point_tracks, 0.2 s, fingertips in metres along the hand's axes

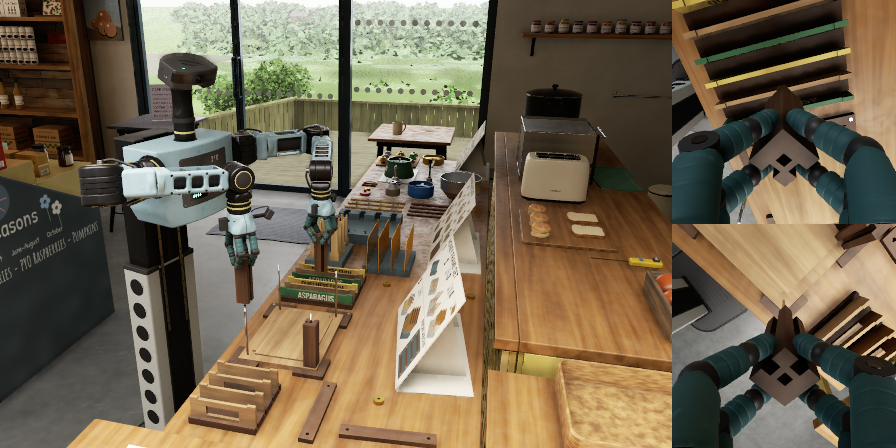R -238 93 1477, 0 94 35, 51 30 -81, 10, tips 19 -12 131, 19 14 130, -19 13 130, -19 -12 131. L -46 44 1842, 0 94 35, 88 17 -45, 4, tips 19 9 130, 19 -11 130, -19 -13 131, -19 14 130. Base. Camera 1676, 0 -94 -35
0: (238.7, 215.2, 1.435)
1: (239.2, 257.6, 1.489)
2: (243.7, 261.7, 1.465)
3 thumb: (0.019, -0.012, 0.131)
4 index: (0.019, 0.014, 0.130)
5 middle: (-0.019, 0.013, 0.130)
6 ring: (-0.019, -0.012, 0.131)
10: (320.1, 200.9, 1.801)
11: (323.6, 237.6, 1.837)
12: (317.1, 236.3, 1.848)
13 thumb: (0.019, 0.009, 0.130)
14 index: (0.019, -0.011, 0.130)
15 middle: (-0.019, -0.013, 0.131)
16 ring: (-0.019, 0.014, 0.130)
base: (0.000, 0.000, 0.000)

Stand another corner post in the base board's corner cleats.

0: (238.6, 217.8, 1.438)
1: (239.6, 260.6, 1.488)
2: (242.6, 263.4, 1.472)
3 thumb: (0.018, -0.001, 0.126)
4 index: (0.021, -0.006, 0.120)
5 middle: (-0.017, -0.003, 0.124)
6 ring: (-0.017, 0.005, 0.123)
10: (320.1, 200.9, 1.801)
11: (323.1, 237.4, 1.838)
12: (317.6, 236.3, 1.847)
13 thumb: (0.018, 0.002, 0.127)
14 index: (0.019, 0.002, 0.125)
15 middle: (-0.019, 0.006, 0.122)
16 ring: (-0.019, -0.005, 0.120)
